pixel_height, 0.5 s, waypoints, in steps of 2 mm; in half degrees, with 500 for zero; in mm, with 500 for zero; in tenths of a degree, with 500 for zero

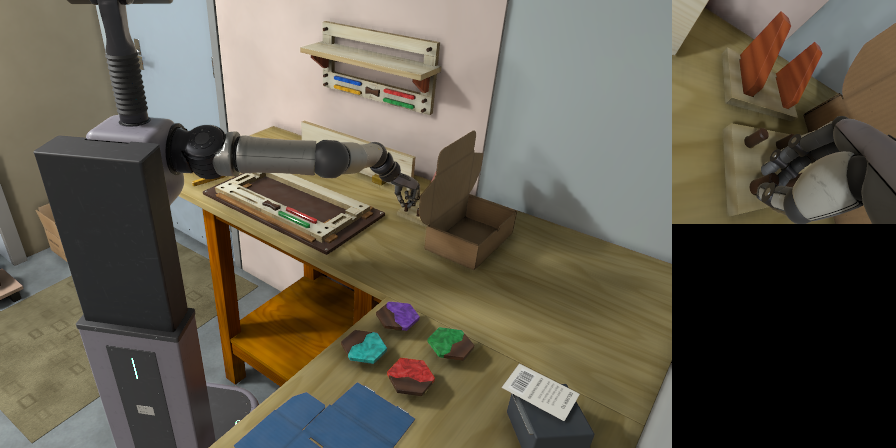R 218 807 1418, 6 100 1, 99 -6 9, 3, tips 13 29 104, 21 46 105, 5 45 105, -8 34 50. Base. Camera 1728, 0 53 85, 100 -1 0

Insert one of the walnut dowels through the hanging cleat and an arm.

R403189481500498500497t501510497i498495498m500495498r500500498 B500500500
